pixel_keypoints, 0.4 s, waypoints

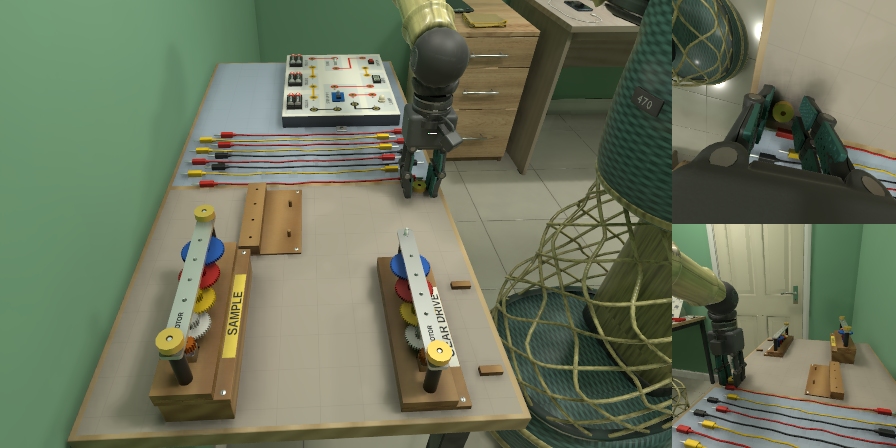R 155 -77 831, -1 77 64, -100 3 -5, 35. Camera 499, 1 -76 -65

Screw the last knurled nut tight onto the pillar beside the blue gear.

R591349500587436499576437501
